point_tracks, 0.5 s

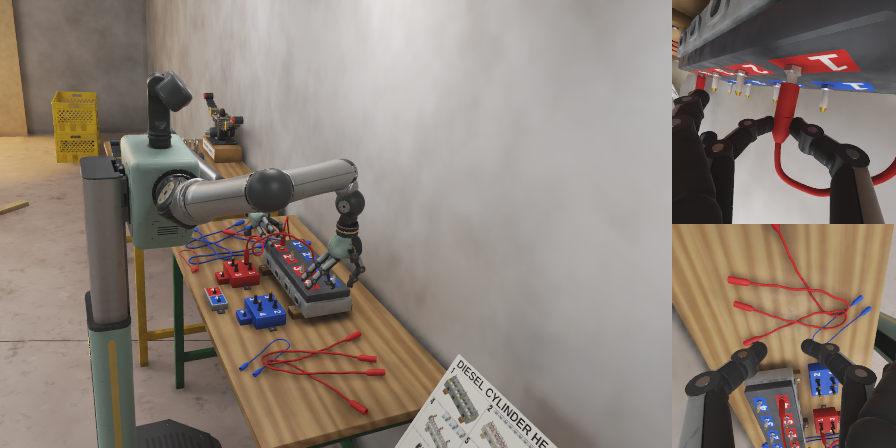R 15 161 1545, -9 92 37, -94 4 -34, 33, tips 0 -26 145, 23 102 129, 0 25 146, -23 102 129. L -202 38 2124, 79 59 -15, 33 -22 92, 10, tips 0 13 143, 23 -78 145, 0 -15 145, -23 -77 145. Base. Camera 1026, 9 -92 -38
0: (344.8, 241.9, 1.500)
1: (349.5, 281.1, 1.554)
2: (331.3, 282.6, 1.536)
3: (0.000, -0.026, 0.145)
4: (0.023, 0.102, 0.129)
5: (0.000, 0.025, 0.146)
6: (-0.023, 0.102, 0.129)
10: (256.6, 214.4, 2.142)
11: (282.9, 232.3, 2.138)
12: (279.6, 234.1, 2.110)
13: (0.000, 0.013, 0.143)
14: (0.023, -0.078, 0.145)
15: (0.000, -0.015, 0.145)
16: (-0.023, -0.077, 0.145)
base: (0.000, 0.000, 0.000)

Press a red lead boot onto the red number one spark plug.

0: (345.1, 241.9, 1.501)
1: (349.8, 281.1, 1.555)
2: (331.5, 282.6, 1.537)
3: (0.000, -0.027, 0.144)
4: (0.023, 0.102, 0.130)
10: (256.2, 219.1, 2.149)
11: (281.8, 237.4, 2.141)
12: (279.6, 238.7, 2.122)
13: (0.000, -0.025, 0.116)
15: (0.000, 0.039, 0.098)
